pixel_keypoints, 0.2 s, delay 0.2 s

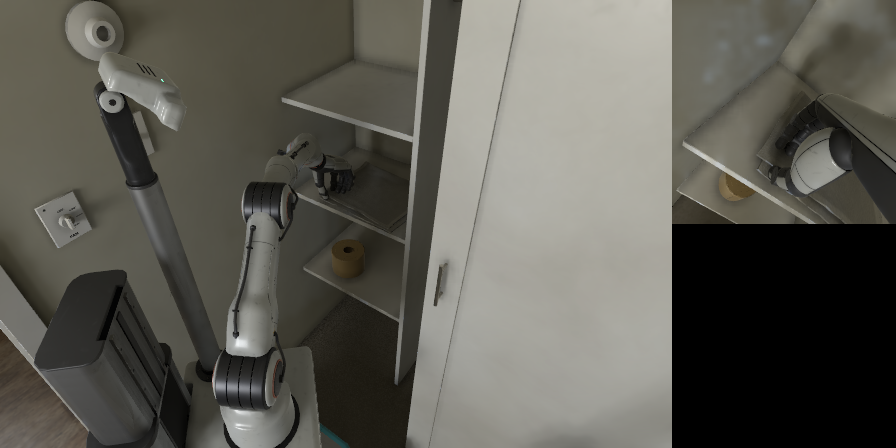R -20 -119 1589, 7 74 67, 57 -58 58, 30, tips 22 41 177, 30 92 178, 5 92 178, -18 93 172, -39 96 155. Camera 1798, -4 -77 -64

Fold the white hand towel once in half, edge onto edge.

R491410502490454505497445500t500505500i500493500m500495500r500496500l500495500
